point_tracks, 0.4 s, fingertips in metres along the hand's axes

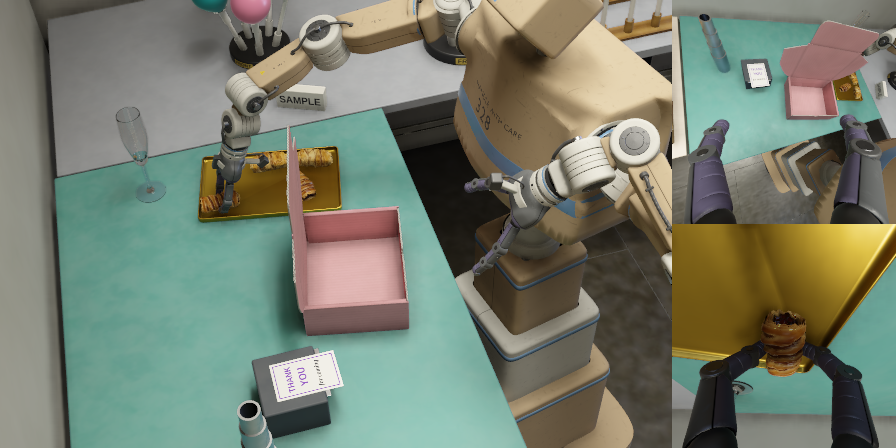R -268 -55 2263, -26 71 65, 23 70 -67, 33, tips 0 -25 146, 0 25 146. L 227 4 1574, -58 38 72, -2 -89 45, 126, tips 0 75 146, 0 -74 147. Base. Camera 1628, -7 -67 -73
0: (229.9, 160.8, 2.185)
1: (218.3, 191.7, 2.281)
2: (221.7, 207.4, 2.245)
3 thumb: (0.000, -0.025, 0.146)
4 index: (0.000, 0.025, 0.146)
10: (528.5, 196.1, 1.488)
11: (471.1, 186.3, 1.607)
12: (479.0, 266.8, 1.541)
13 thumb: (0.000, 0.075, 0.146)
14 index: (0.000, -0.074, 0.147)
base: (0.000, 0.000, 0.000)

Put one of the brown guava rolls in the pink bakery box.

0: (230.4, 160.2, 2.184)
1: (219.4, 193.6, 2.275)
2: (221.6, 204.3, 2.251)
3 thumb: (0.000, -0.022, 0.145)
4 index: (0.000, 0.021, 0.145)
10: (528.7, 196.0, 1.488)
11: (471.1, 186.2, 1.607)
12: (479.1, 266.6, 1.541)
